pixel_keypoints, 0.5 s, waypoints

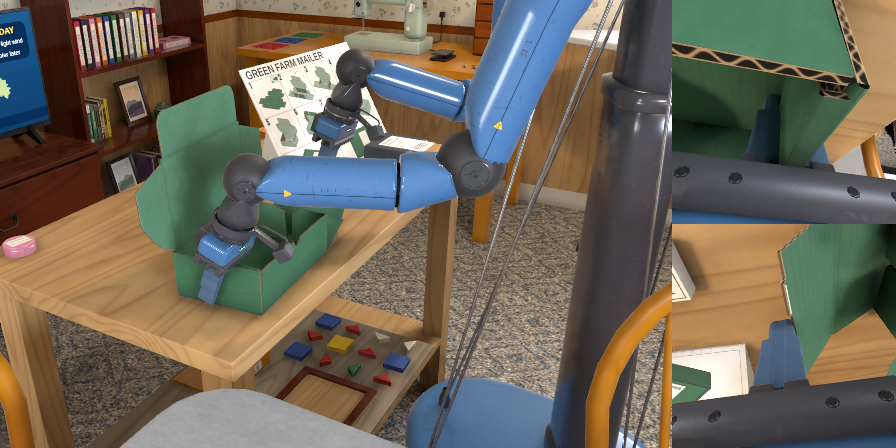R -30 -104 1377, -30 84 44, -42 30 -86, 0. L -202 109 1100, -34 78 53, -41 38 -83, 13. Base. Camera 1343, -1 -91 -42

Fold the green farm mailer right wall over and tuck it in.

R480313443481392468461411428 L395519504372610506382597502 B500500500
